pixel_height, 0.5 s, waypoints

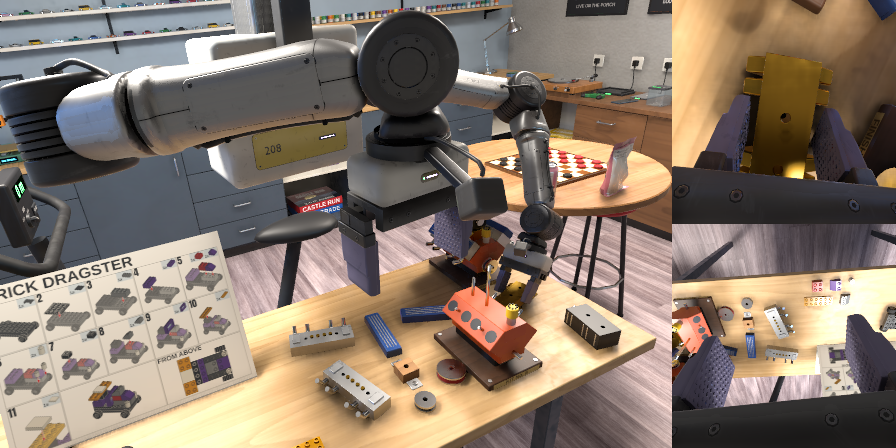R 51 213 365, 0 100 0, -86 0 -52, 94. L 358 617 858, -43 82 -38, -66 0 75, 54. Base. Camera 645, -4 43 90, 100 8 0

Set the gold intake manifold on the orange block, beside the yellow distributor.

R408255432 L512292028500499500461
